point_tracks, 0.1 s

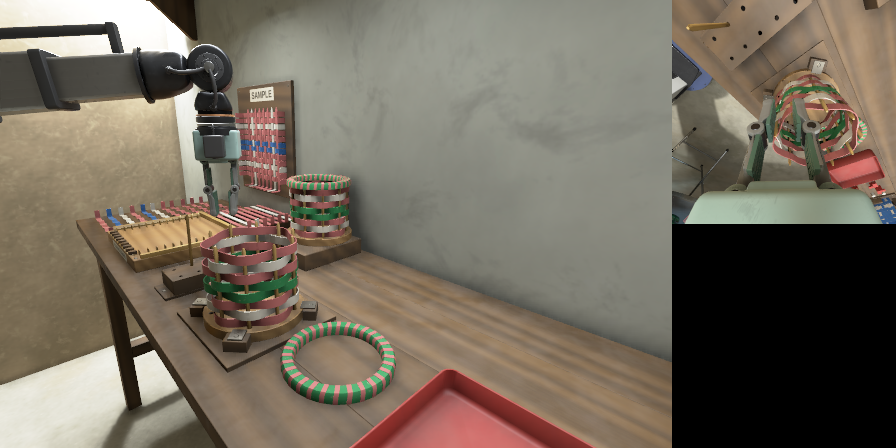R -205 -32 631, 0 96 27, 99 -4 15, 20. Base. Camera 327, 0 -96 -28
0: (216.6, 137.6, 0.599)
1: (211.4, 205.7, 0.628)
2: (234.1, 204.9, 0.634)
base: (0.000, 0.000, 0.000)

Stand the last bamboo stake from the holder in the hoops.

0: (193.9, 136.6, 0.634)
1: (189.3, 201.4, 0.661)
2: (211.4, 200.1, 0.673)
